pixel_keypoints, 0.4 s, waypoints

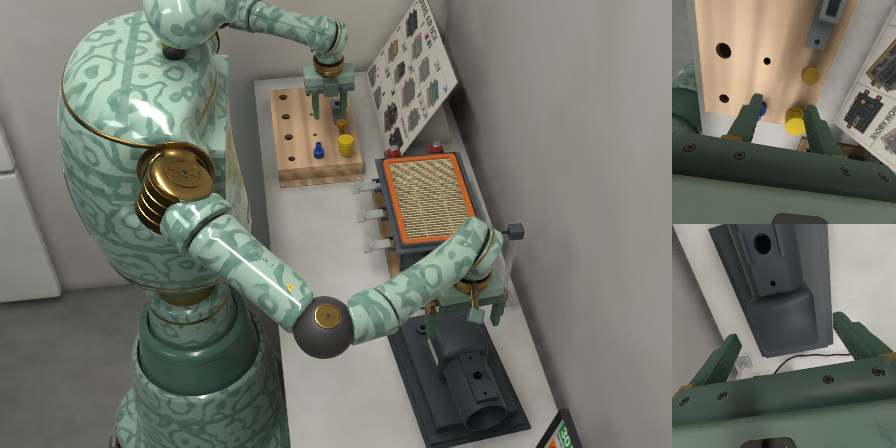R 225 178 1539, 1 69 72, -97 17 -15, 110. L -15 -261 2019, 1 70 72, 99 -10 8, 50. Base. Camera 1397, -1 -70 -72

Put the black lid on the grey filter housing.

R627629540654679537588700537 L492269501508330501478334500 B500500500
